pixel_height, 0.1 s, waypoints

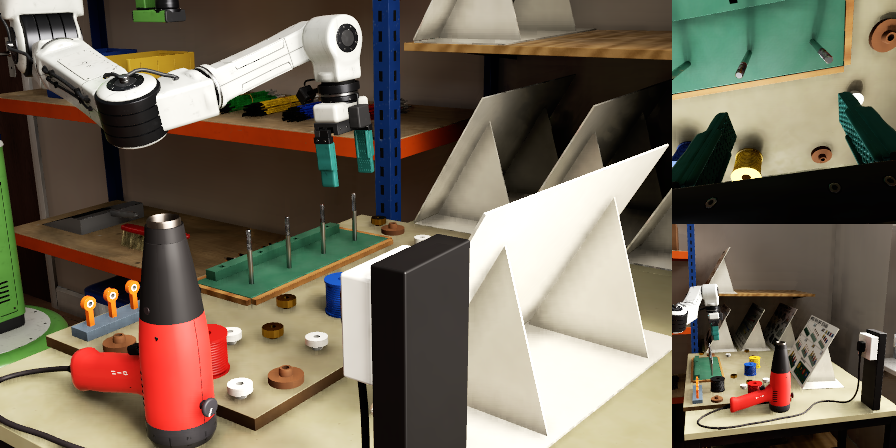R 12 318 1402, 9 100 -2, 59 -4 80, 94. Base. Camera 484, -1 28 96, 100 3 0

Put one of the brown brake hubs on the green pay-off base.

R334183147502503509500
